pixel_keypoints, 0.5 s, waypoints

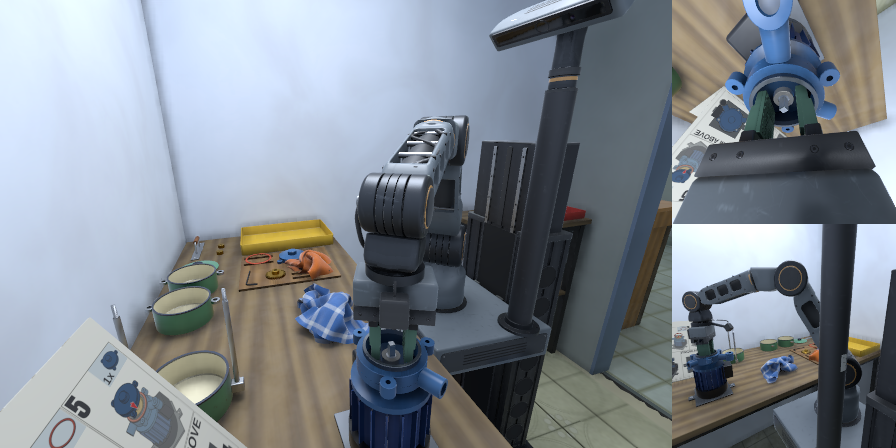R 73 157 394, 3 95 31, 99 2 -17, 29. Base. Camera 445, -2 -95 -30

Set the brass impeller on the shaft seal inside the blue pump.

R526496650504609632546618612 B500500500
